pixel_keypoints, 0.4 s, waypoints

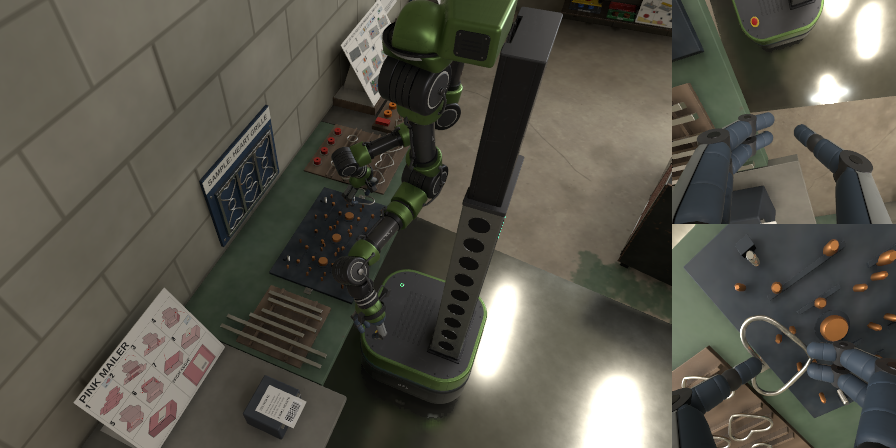R 89 -91 1851, 2 65 76, -80 47 -38, 43, tips 0 -30 129, 12 30 130, -12 30 130. L 95 300 1434, 3 65 76, 71 52 -47, 22, tips 0 20 146, 12 -19 147, -12 -19 147. Base. Camera 2211, -4 -65 -76

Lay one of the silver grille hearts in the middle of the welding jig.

R521448473521476477520491472t500510496i500492497m500492497 L533624500539665499526650501t500500500i500500500m500500500 B500500500
